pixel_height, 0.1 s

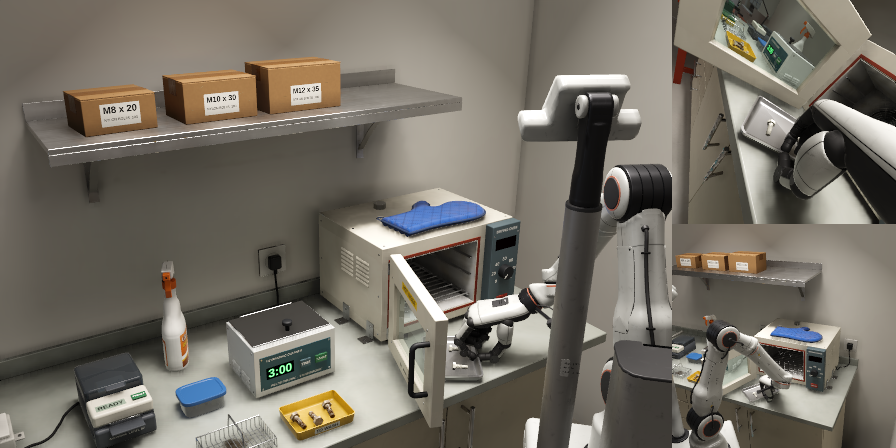R 340 902 1419, -21 98 5, -96 -22 18, 0, tips 25 58 154, 26 78 156, 9 62 105, -14 57 93, -30 56 84. Camera 906, 0 35 94, 100 1 0

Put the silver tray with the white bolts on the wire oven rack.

R474358008502499510501t503518490i504482489m500500495r500500497l501500497
